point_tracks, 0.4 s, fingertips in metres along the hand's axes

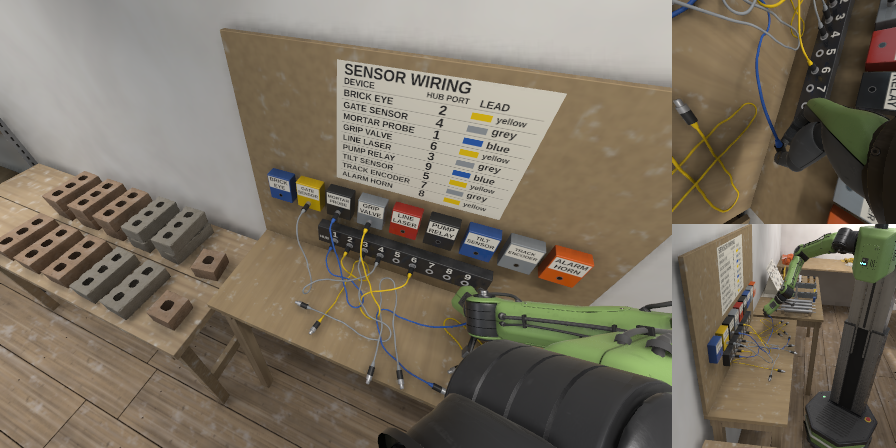R 361 225 766, 71 42 56, -43 -38 82, 3, tips 15 35 124, 15 60 126, 7 45 63, -10 43 55. Base. Head -34 46. Camera 1675, 0 -70 -72
0: (456.9, 300.5, 0.698)
1: (484.5, 316.8, 0.757)
2: (477.0, 311.1, 0.775)
3 thumb: (0.015, 0.035, 0.124)
4 index: (0.015, 0.060, 0.126)
5 middle: (0.007, 0.045, 0.063)
6 ring: (-0.010, 0.043, 0.055)
base: (0.000, 0.000, 0.000)
head: (-0.599, 0.800)

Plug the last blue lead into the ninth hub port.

0: (451.5, 299.9, 0.710)
1: (474.2, 307.5, 0.785)
2: (466.7, 304.1, 0.800)
3 thumb: (0.016, 0.052, 0.118)
4 index: (0.018, 0.042, 0.119)
6 ring: (-0.010, 0.042, 0.056)
